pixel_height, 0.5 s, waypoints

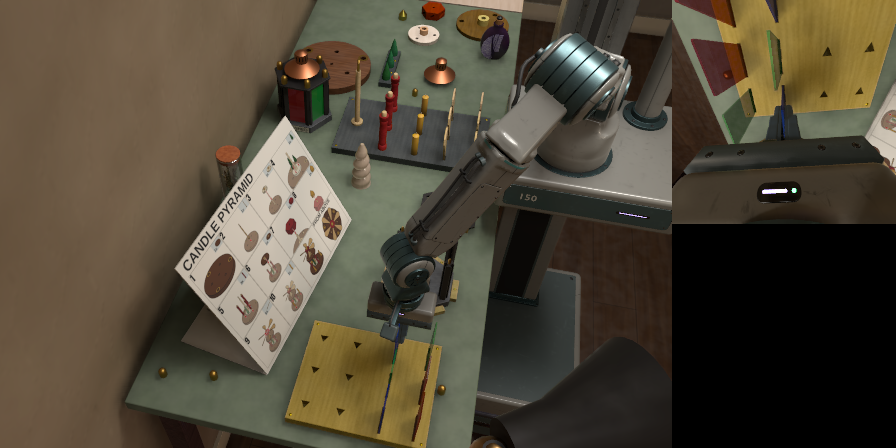R 107 1062 649, 0 100 0, -97 0 24, 2. Base. Camera 1145, 0 76 65, 100 0 0

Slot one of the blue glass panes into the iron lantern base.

R399322123501500500498 B500500500
